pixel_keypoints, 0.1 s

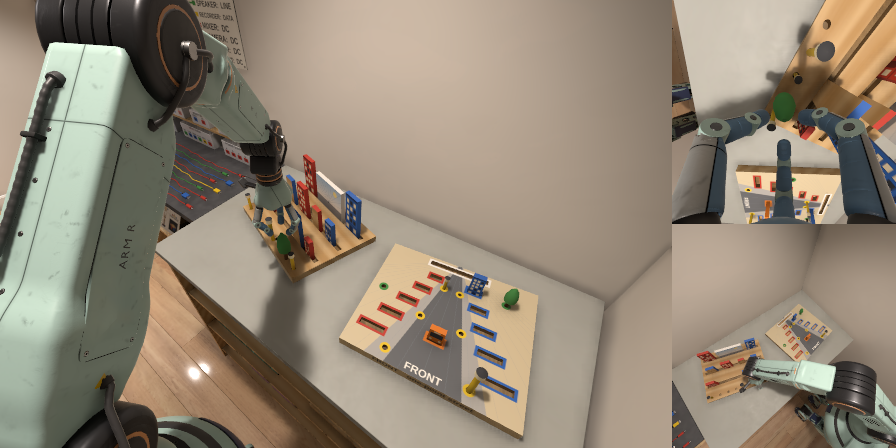R -147 8 798, 3 74 67, 84 -38 39, 39, tips 0 -27 147, 24 13 146, -23 14 146. Base. Camera 683, -3 -74 -67

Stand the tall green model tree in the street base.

R438460523433520518456506521t500496500i504503500m496502500
